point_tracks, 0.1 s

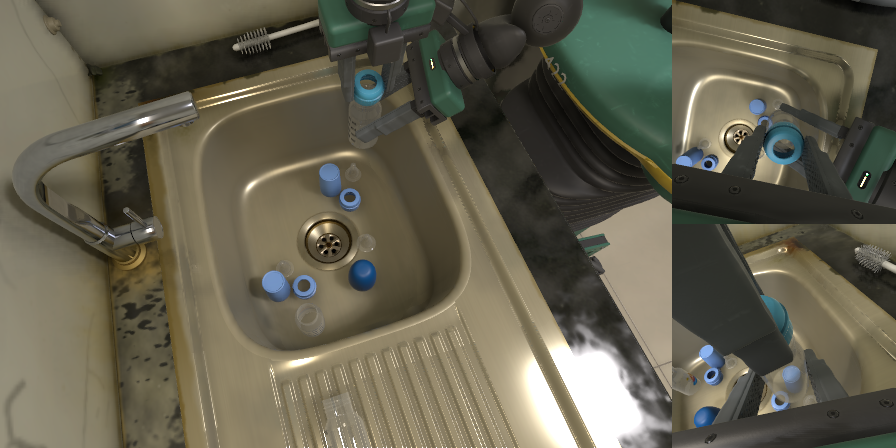R 43 -161 606, -75 30 59, -7 -92 38, 47. L 42 -187 531, 1 25 97, 96 -27 6, 45. Camera 711, -3 -39 -92
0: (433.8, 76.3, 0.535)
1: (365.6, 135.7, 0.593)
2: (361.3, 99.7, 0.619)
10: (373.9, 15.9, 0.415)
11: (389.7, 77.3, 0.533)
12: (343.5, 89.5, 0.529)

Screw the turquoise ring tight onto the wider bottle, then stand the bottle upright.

0: (433.6, 76.2, 0.535)
1: (365.3, 133.5, 0.594)
2: (361.4, 101.5, 0.617)
10: (373.2, 19.6, 0.421)
11: (387.3, 78.4, 0.539)
12: (345.4, 91.4, 0.535)
